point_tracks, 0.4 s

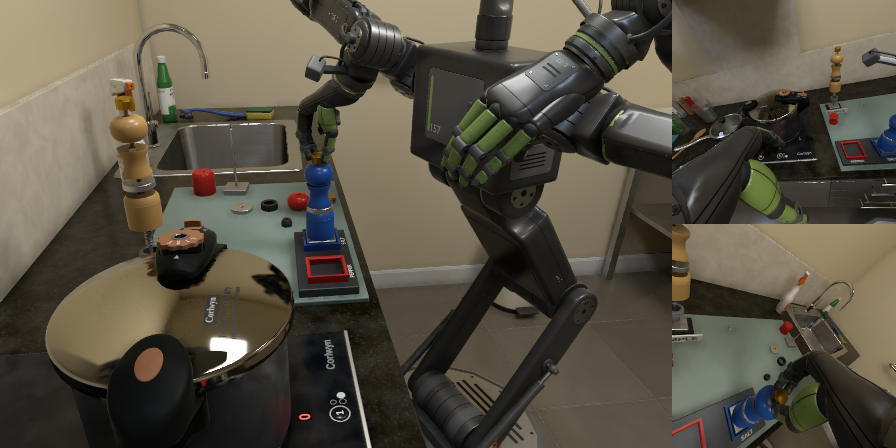R -31 -124 899, -2 89 46, -70 -34 63, 16, tips 15 31 124, 24 61 126, 6 63 125, -10 43 56, -22 42 51. L 176 -77 596, -17 68 71, 90 -19 40, 87, tips 15 4 125, 21 -98 126, 4 -97 126, -12 -97 122, -28 -97 106. Base. Camera 487, 0 -90 -44
0: (317.4, 83.8, 0.844)
1: (324.3, 155.5, 0.888)
2: (310.4, 150.3, 0.911)
3: (0.015, 0.031, 0.124)
4: (0.024, 0.061, 0.126)
5: (0.006, 0.063, 0.125)
6: (-0.010, 0.043, 0.056)
7: (-0.022, 0.042, 0.051)
10: (532.2, 64.6, 0.511)
11: (520.5, 151.0, 0.618)
12: (449.2, 163.9, 0.575)
13: (0.015, 0.004, 0.125)
14: (0.021, -0.098, 0.126)
15: (0.004, -0.097, 0.126)
16: (-0.012, -0.097, 0.122)
17: (-0.028, -0.097, 0.106)
base: (0.000, 0.000, 0.000)

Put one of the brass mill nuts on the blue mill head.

0: (316.9, 82.9, 0.844)
1: (328.8, 154.9, 0.887)
2: (304.2, 149.3, 0.910)
3: (0.015, 0.023, 0.124)
4: (0.024, 0.070, 0.126)
5: (0.006, 0.070, 0.126)
6: (-0.010, 0.041, 0.060)
7: (-0.021, 0.041, 0.051)
10: (478.8, 100.4, 0.550)
11: (473.1, 162.6, 0.665)
12: (407.8, 175.4, 0.635)
13: (0.015, -0.001, 0.125)
14: (0.021, -0.092, 0.126)
15: (0.004, -0.092, 0.126)
16: (-0.012, -0.093, 0.122)
17: (-0.028, -0.094, 0.107)
